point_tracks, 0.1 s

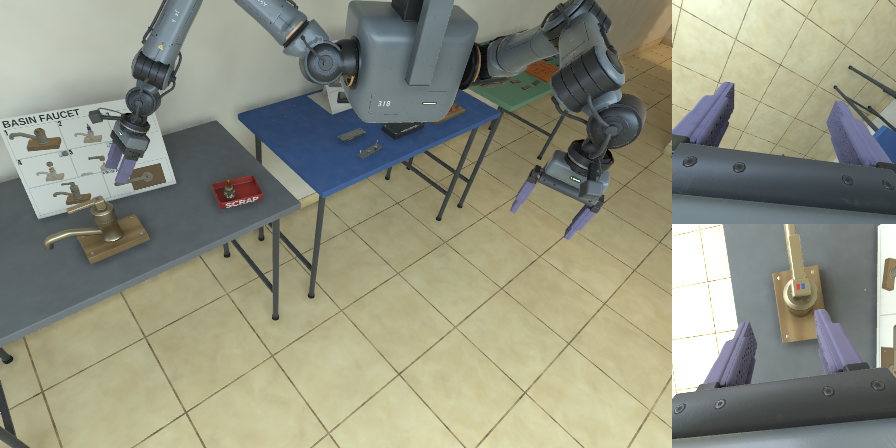R -579 -140 1082, -50 80 33, -64 -60 49, 60. L 391 -12 772, -19 70 69, -84 -48 25, 94. Base. Camera 993, 11 -69 -71
0: (131.0, 130.3, 1.042)
1: (121.8, 178.4, 1.062)
2: (110.4, 162.2, 1.101)
10: (580.6, 165.9, 0.690)
11: (513.5, 202.5, 0.787)
12: (572.1, 231.1, 0.758)
base: (0.000, 0.000, 0.000)

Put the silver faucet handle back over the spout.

done
